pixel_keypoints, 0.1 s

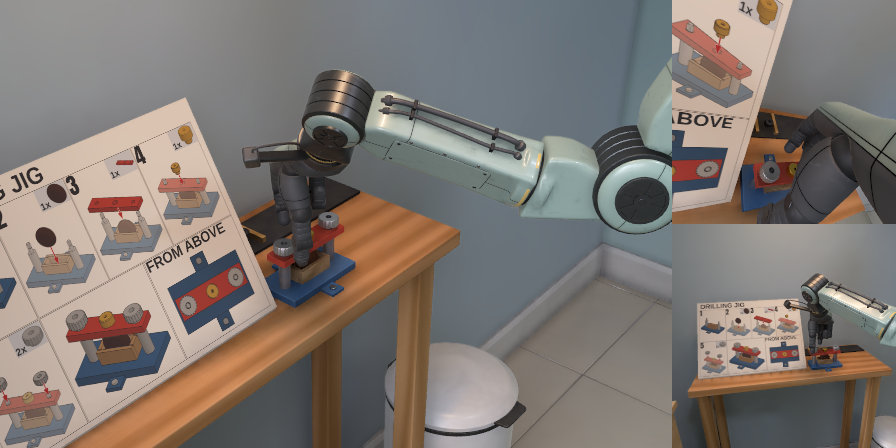R -58 11 1364, -4 86 50, -26 -50 83, 53, tips 19 7 149, 19 105 150, 8 52 89, -13 48 80. Base. Camera 801, 0 -86 -51

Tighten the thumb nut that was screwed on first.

R490376491481522487469478491t500500500i500500500m500500500r500500500 B500500500
